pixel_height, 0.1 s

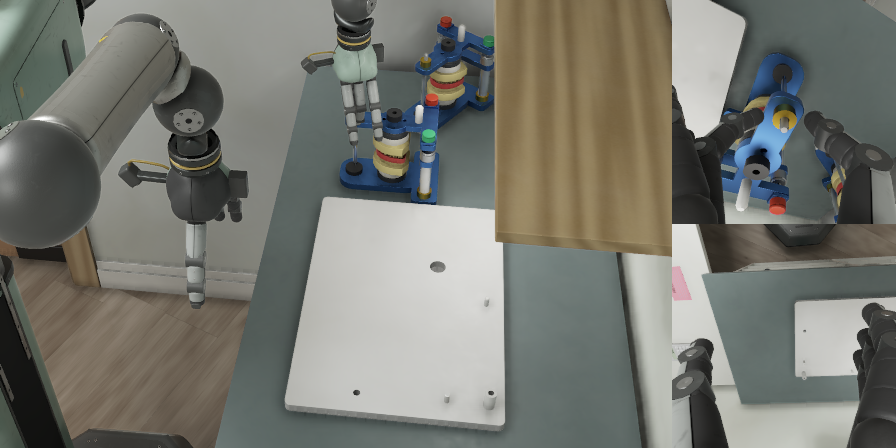R -163 844 823, 0 100 0, 9 0 100, 126, tips 0 -75 145, 23 74 147, 0 74 147, -23 74 147. L 31 1055 1395, 1 100 1, -23 -1 97, 36, tips 0 28 145, 23 -93 138, 0 -26 147, -23 -90 139. Base. Camera 1223, 0 70 72, 100 0 0

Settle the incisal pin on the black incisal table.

R207250379 L353108168500500500509t500505500i500494495m500496500r500489491 B500500500
